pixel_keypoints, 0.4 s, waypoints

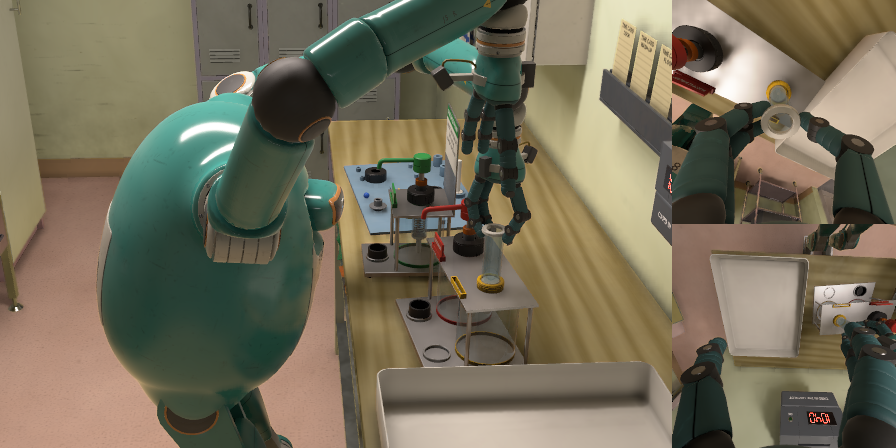R 202 -80 1136, 0 90 43, -13 -43 89, 126, tips 0 -75 146, 12 74 147, -12 74 147. L 262 12 1417, 2 93 36, 60 28 -75, 29, tips 0 24 145, 12 -22 146, -12 -23 146. Base. Camera 868, 0 -90 -43

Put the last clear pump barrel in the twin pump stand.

R660274500670440500637379500 L661421506666530510650520502t500493498i500504499m500507498 B500500500
